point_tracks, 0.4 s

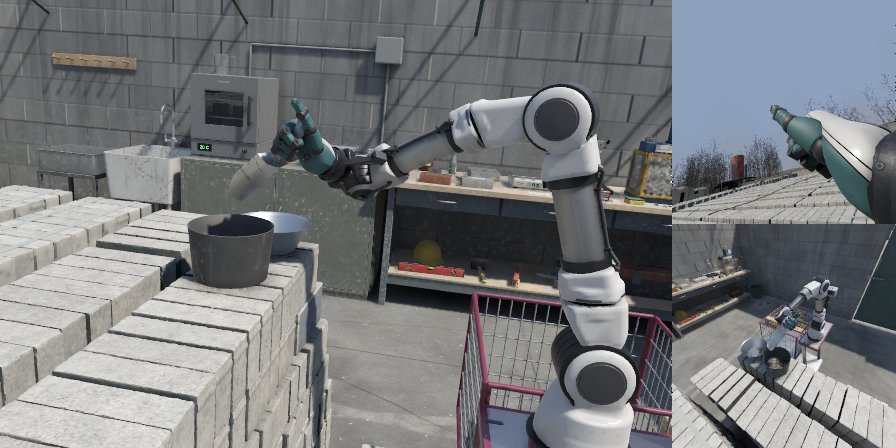R -97 -122 878, -46 34 -82, -55 -83 -4, 0, tips 70 93 80, 22 41 62, 6 39 53, -12 41 47. Camera 1481, 7 -96 -26
0: (312.0, 132.9, 0.977)
1: (279.1, 153.0, 0.879)
2: (272.3, 142.6, 0.878)
3: (0.070, 0.093, 0.080)
4: (0.022, 0.041, 0.062)
5: (0.006, 0.039, 0.053)
6: (-0.012, 0.041, 0.047)

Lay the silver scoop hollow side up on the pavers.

0: (299.5, 135.7, 0.945)
1: (264.7, 158.6, 0.848)
2: (258.0, 147.5, 0.846)
3: (0.064, 0.096, 0.079)
4: (0.022, 0.043, 0.060)
5: (0.005, 0.043, 0.054)
6: (-0.012, 0.043, 0.047)
